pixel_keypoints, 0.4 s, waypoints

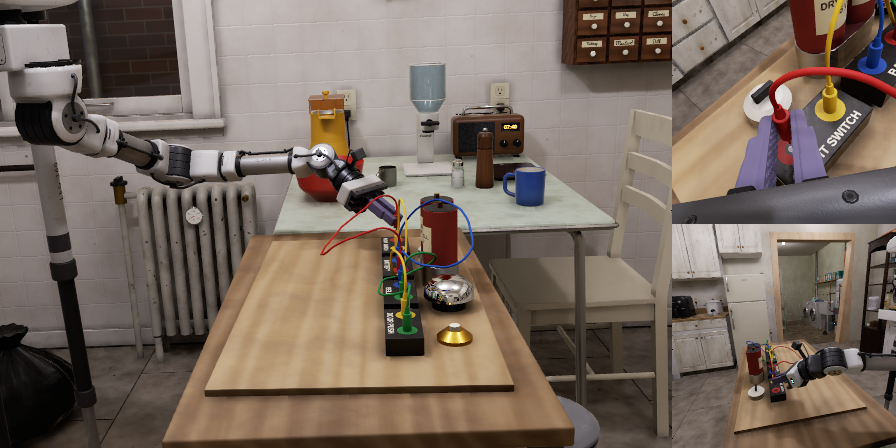R 124 -13 1559, 68 59 -44, -66 22 -72, 13. Camera 496, -4 -96 -26

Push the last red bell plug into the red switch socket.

R518443500559488497554491503
